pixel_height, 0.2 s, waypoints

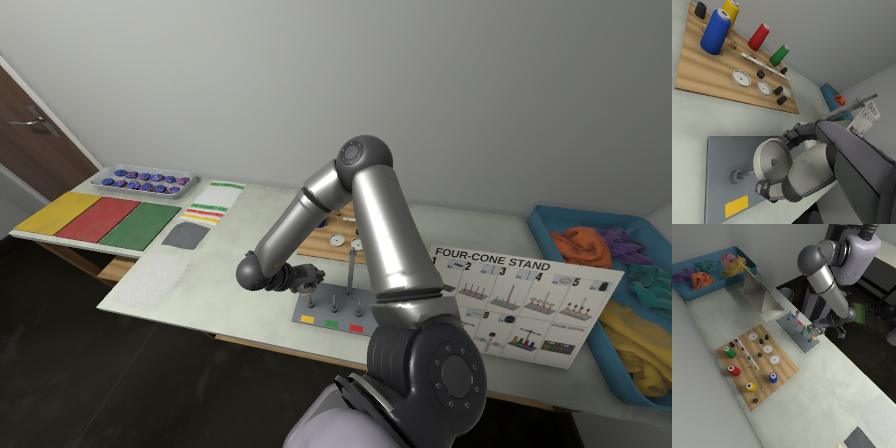R -82 575 283, 0 100 1, 87 -1 50, 53, tips 13 7 104, 20 73 105, 5 73 105, -8 36 47. Base. Head -45 49. Camera 716, 0 75 66, 100 0 0

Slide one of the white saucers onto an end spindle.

R305287136499500500485t500510500i500495500m500494499r500499501 B500500500 E504499
